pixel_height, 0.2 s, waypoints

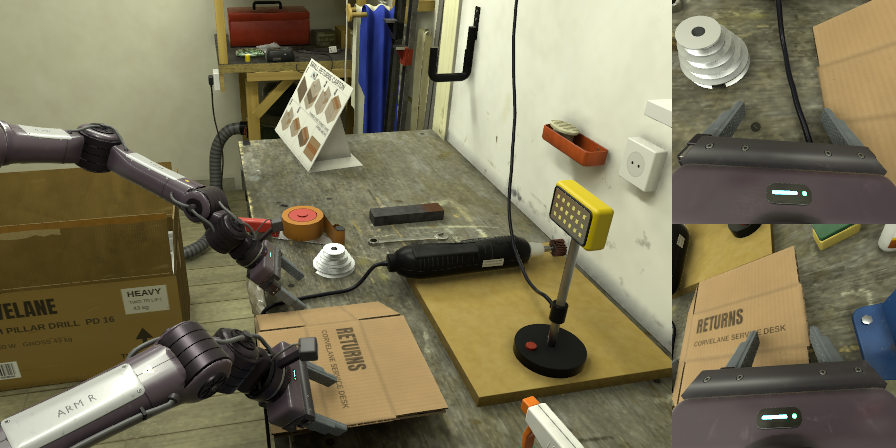R 2 664 644, 66 68 31, 18 26 -95, 71. L -74 750 1062, 71 71 5, 7 0 -100, 108. Base. Camera 765, 1 48 88, 100 -1 0

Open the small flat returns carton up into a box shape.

R328376130502498501498 L298290014500500500502 B500500500
